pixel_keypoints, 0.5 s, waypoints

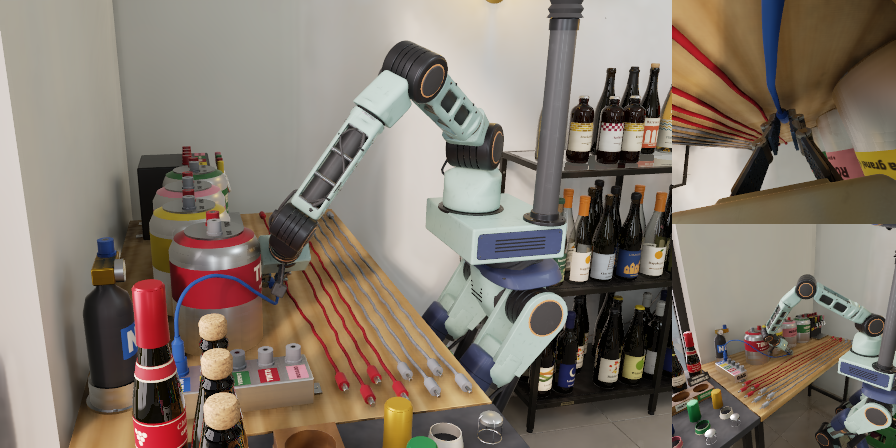R -138 118 1379, -22 40 89, -96 7 -27, 16. Base. Camera 551, 0 -96 -29

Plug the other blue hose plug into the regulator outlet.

R470487412448532405440525409 B500500500
